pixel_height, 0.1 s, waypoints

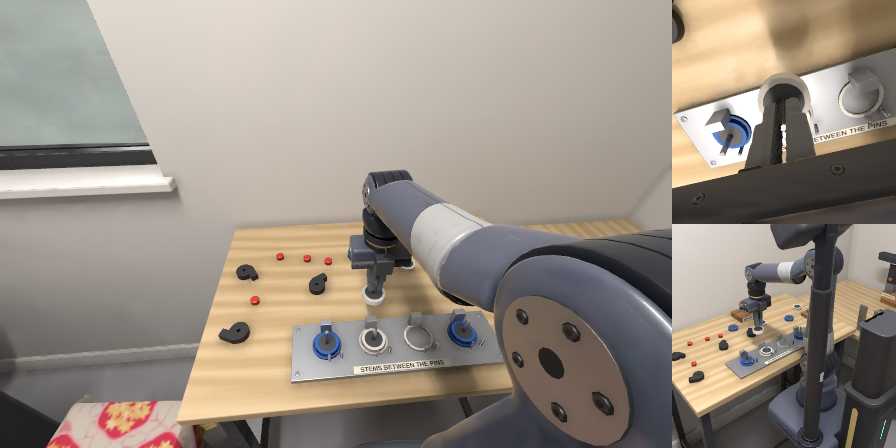R 82 457 376, -1 100 0, 100 1 8, 7. Base. Camera 584, 0 62 79, 100 0 0

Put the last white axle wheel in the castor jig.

R410298127500499499493 B501500500
